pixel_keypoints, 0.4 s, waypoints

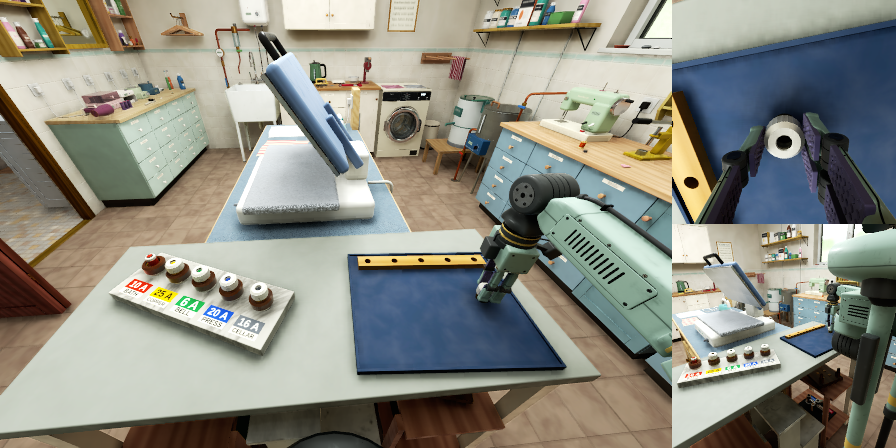R 348 145 559, 0 80 60, -16 59 -79, 34. Base. Camera 504, 0 -80 -60

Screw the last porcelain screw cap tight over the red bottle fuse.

R674509446646561450653585457 B500500500
